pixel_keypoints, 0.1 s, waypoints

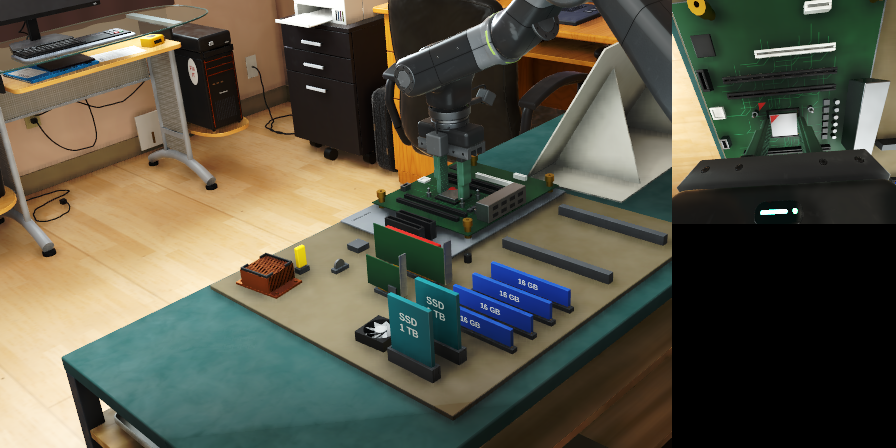R 204 -61 1539, 10 90 43, 67 26 -70, 37. Base. Camera 670, -10 -90 -43

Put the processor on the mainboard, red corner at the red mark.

R613351500601441503631455498 B500500501
